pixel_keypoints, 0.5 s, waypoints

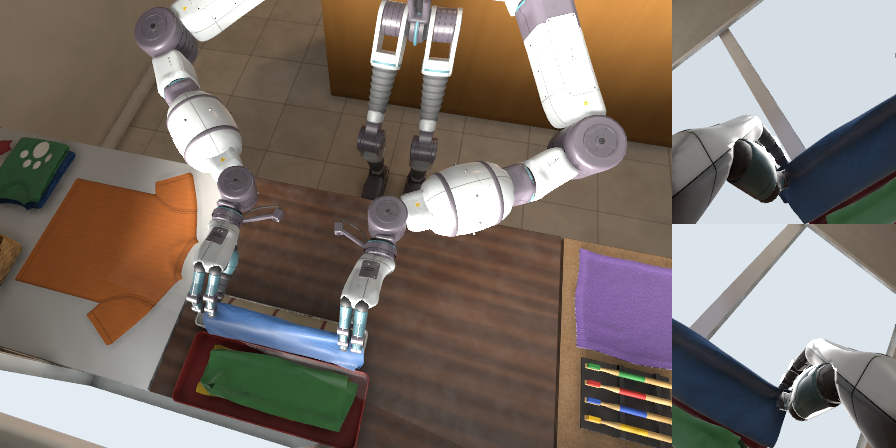R -253 166 871, -16 95 26, -21 23 -95, 0, tips 22 57 152, 29 75 154, 6 70 153. L 28 225 824, -15 95 26, 21 -23 95, 0, tips 22 -55 150, 29 -72 154, 5 -69 153. Base. Camera 1812, -7 -45 -89

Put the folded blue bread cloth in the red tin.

R366585480365663481359670480t503525488i500482493m500494497 L511639478502719479500728479t503482492i500519493m501506497 B500500500
